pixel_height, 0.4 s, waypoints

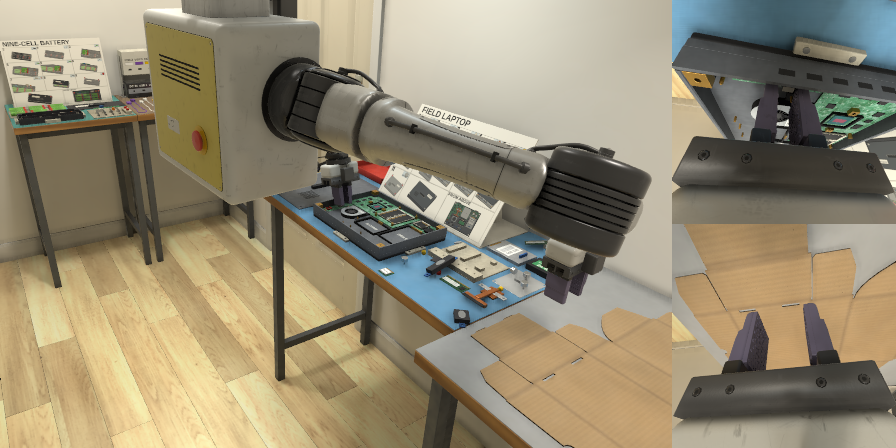R 423 498 787, 0 100 0, 81 0 58, 38. L 39 581 1352, 15 96 -22, 83 0 55, 15. Base. Camera 624, 1 44 90, 100 -3 0

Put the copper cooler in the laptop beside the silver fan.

R563288125 L342194058500500500500 B500500500
